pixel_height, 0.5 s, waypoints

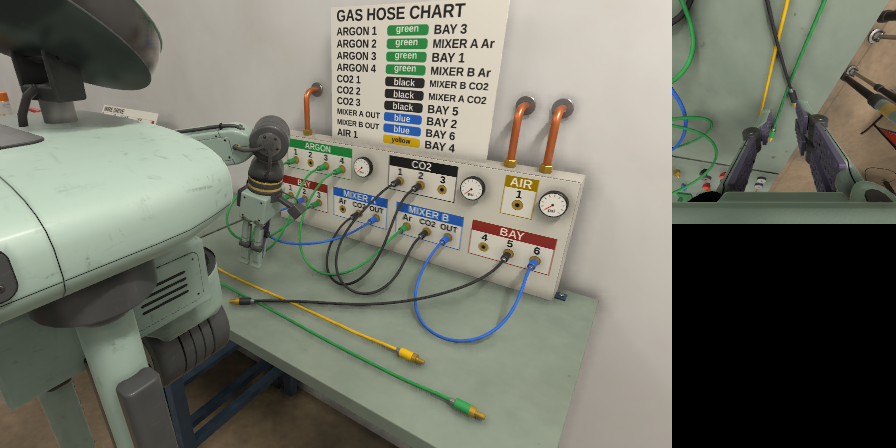R -167 398 747, -20 98 8, -32 1 -95, 30. Base. Camera 519, 0 41 91, 100 1 0

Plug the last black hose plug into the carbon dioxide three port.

R216254117499466501500
